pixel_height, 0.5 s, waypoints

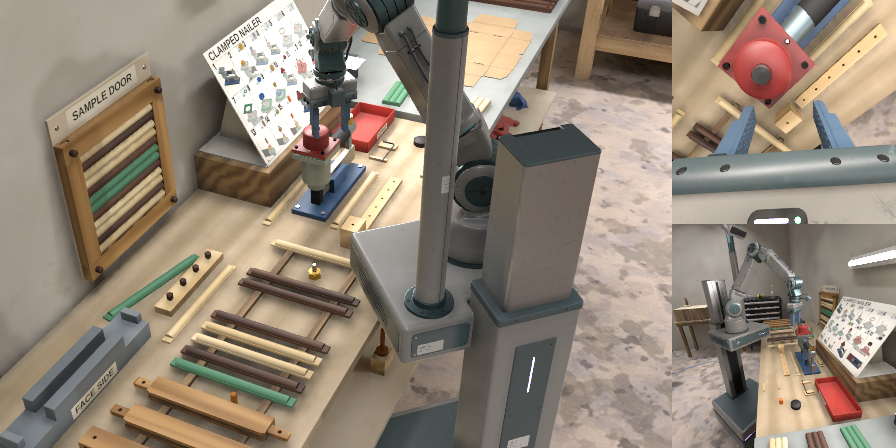R -18 945 1641, 0 100 0, 91 0 42, 60. Base. Camera 1179, 0 59 81, 100 1 0

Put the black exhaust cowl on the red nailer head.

R359106239500478500500 B500500500
